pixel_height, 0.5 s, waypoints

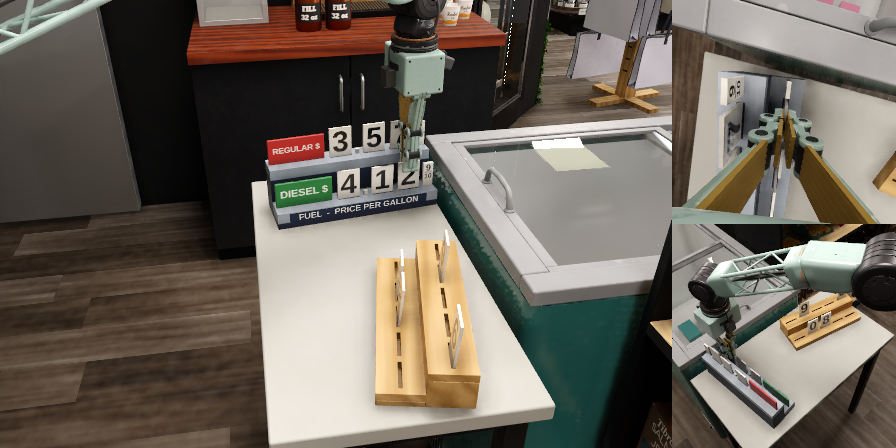R 142 567 1179, 0 100 0, 26 0 -97, 2. Camera 668, -1 52 85, 100 2 0

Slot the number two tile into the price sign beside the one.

R408159103500500500514
